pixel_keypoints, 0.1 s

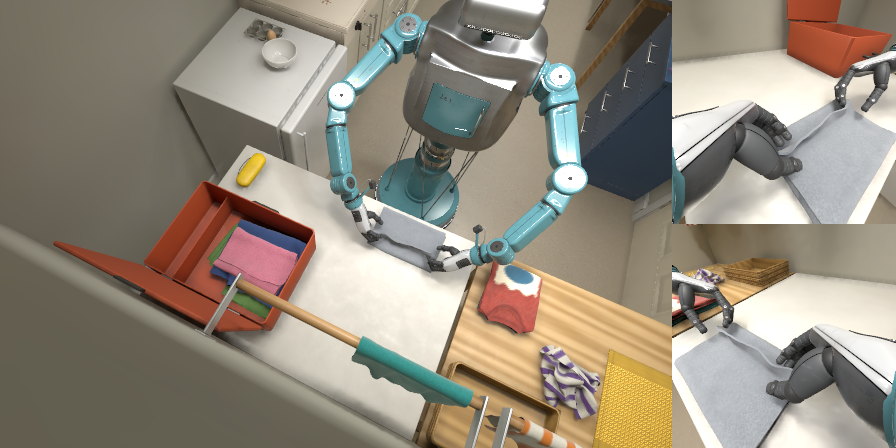R 157 17 1342, 68 26 68, -11 96 -26, 32, tips 15 24 125, 21 70 127, 4 71 126. L 346 103 1305, -42 -22 88, 71 -69 16, 33, tips 15 -23 125, 21 -71 126, 4 -70 125. Base. Camera 1278, 2 -41 -91

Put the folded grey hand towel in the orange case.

R521491500543492502542520497t500489499i500509499m500508500 L623558500604533502590553498t500509499i500491499m500490500 B500500500
